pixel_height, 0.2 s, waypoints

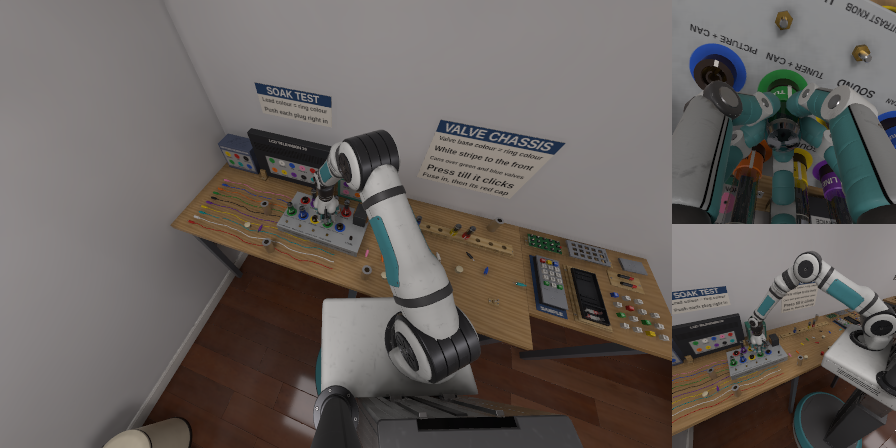R -41 852 595, 0 100 1, -58 0 81, 21, tips 0 -19 146, 17 -6 146, 11 14 145, -11 14 146, -18 -7 146. Base. Camera 952, 0 84 55, 100 0 0

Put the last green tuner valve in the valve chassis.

R326219084499500500485t500515492i479507487m488484488r514483488l520507488 B500500500
